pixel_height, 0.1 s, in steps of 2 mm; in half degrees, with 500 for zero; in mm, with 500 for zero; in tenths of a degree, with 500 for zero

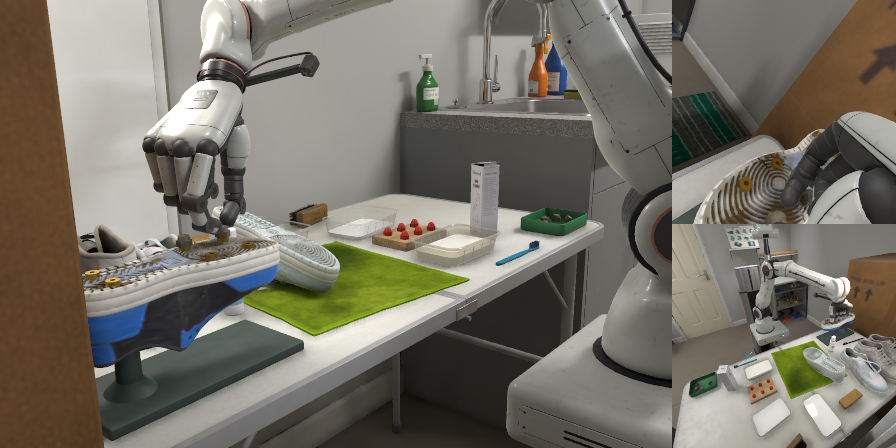R -155 209 808, 1 100 -3, -30 -3 -95, 8, tips 25 46 155, 25 86 157, 9 63 92, -14 60 82, -32 59 74. Base. Camera 1072, -1 24 97, 100 3 0

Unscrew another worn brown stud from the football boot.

R218229432501543502502t500500500i500502500m500500509r500499505l501497506 B500500500
